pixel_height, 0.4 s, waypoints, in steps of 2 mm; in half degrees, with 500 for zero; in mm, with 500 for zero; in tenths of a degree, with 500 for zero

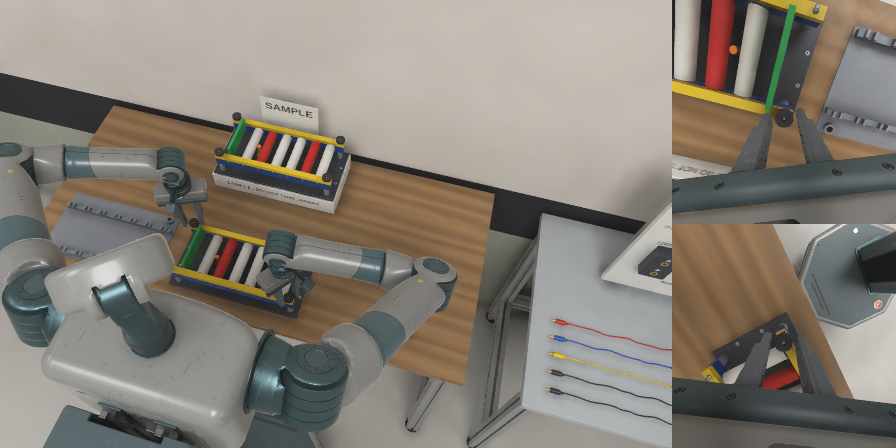R -109 1337 588, 0 100 0, -79 0 -61, 36. L -386 1336 817, 0 100 0, -99 0 -14, 36. Base. Camera 2235, 1 86 52, 100 -1 0

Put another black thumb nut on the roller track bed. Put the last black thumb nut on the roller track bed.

R286292460 L190214464 B500500500
